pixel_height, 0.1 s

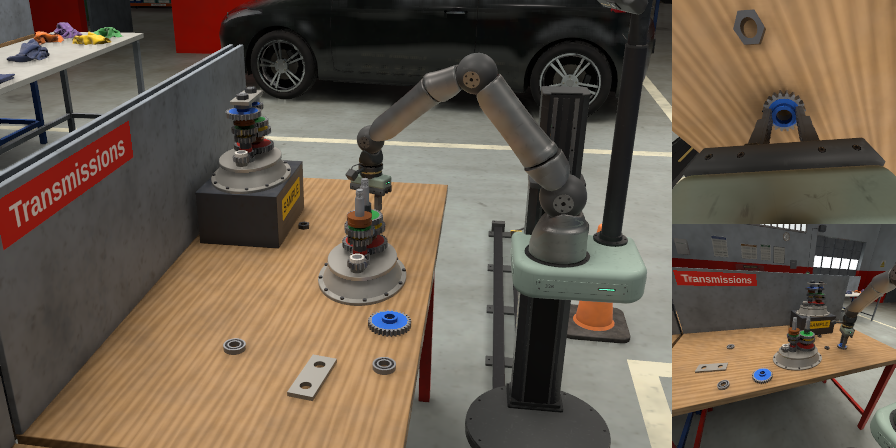R 86 834 2027, 0 100 0, -82 0 57, 33. Camera 863, -1 39 92, 100 2 0

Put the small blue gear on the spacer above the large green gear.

R369203064500500500467
